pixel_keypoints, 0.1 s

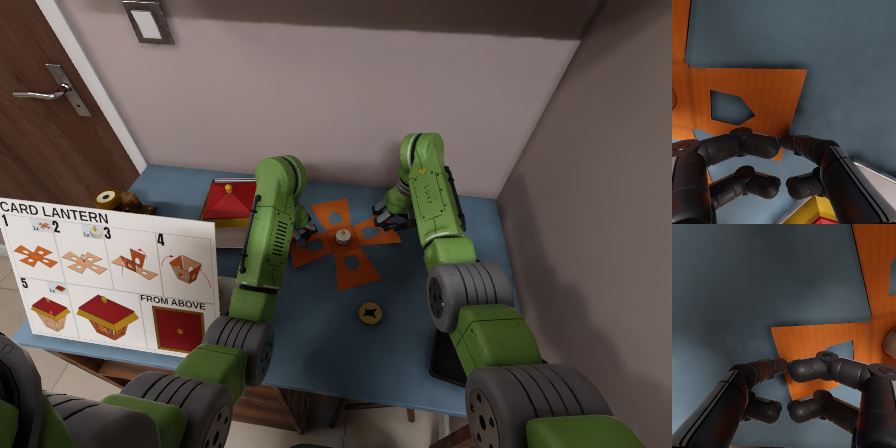R 155 8 860, -7 59 80, -100 1 -9, 0, tips 0 -3 148, 18 11 108, -18 11 108, -18 -11 108. L -117 45 831, -6 52 85, -88 37 -29, 0, tips -1 3 148, 18 -11 108, -18 -11 108, -18 11 108. Base. Camera 1469, 0 -64 -77

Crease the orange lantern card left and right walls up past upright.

R567455501560500501553501499t500504498i500500500m500500500r500500500 L449498475449540476456535478t500496499i500500500m500499500r500500501 B500500500
